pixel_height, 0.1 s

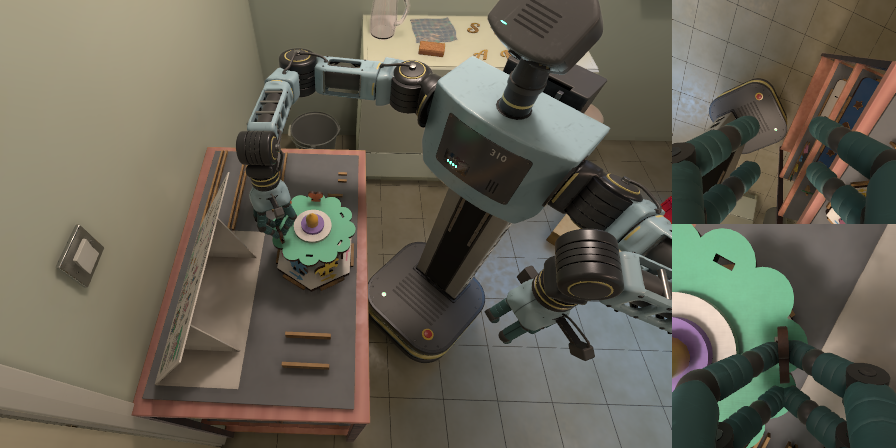R -141 753 470, 6 97 -22, -91 -4 -41, 0, tips 18 -8 130, 19 7 131, -19 5 130, -19 -5 130. L 302 629 201, 0 100 0, -94 0 -33, 33, tips 19 25 131, 19 -25 131, -19 -25 131, -19 25 131. Base. Camera 936, 0 84 54, 100 0 0

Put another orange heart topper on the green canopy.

R277226182500501500500t500523487i501464474m500468475r500532474 L513322307500500500501t500500500i500500500m500500500r500499500 B500500500
